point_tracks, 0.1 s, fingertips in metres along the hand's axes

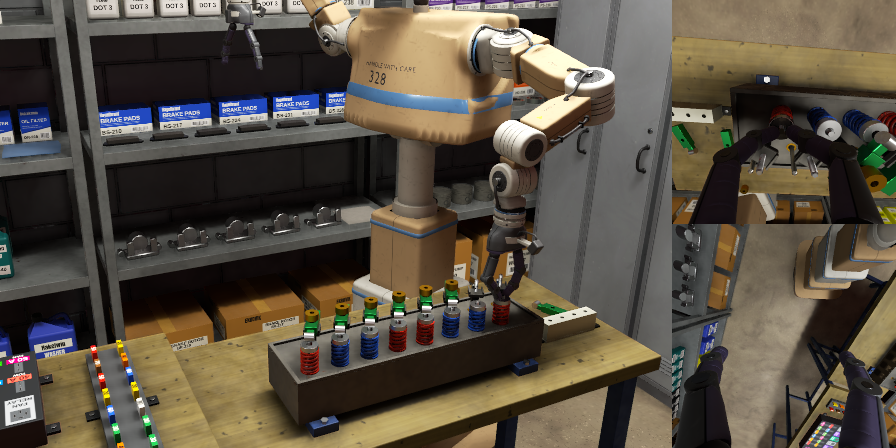R -249 -428 1829, 0 94 35, 71 25 -66, 126, tips 0 -74 146, 0 74 147. L 330 136 1378, -1 94 35, -85 18 -49, 7, tips 0 11 144, 0 -13 144. Base. Camera 1582, 0 -93 -35
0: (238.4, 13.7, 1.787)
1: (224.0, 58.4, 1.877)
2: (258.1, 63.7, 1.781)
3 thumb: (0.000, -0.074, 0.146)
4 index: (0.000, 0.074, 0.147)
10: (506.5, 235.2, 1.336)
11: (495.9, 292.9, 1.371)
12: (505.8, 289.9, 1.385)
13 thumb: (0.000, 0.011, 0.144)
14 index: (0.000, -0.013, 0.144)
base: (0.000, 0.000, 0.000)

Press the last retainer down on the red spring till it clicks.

0: (238.4, 13.6, 1.786)
1: (224.0, 58.3, 1.877)
2: (258.1, 63.7, 1.780)
10: (506.4, 238.3, 1.340)
11: (497.5, 295.2, 1.378)
12: (504.9, 292.9, 1.388)
13 thumb: (0.000, 0.009, 0.144)
14 index: (0.000, -0.008, 0.144)
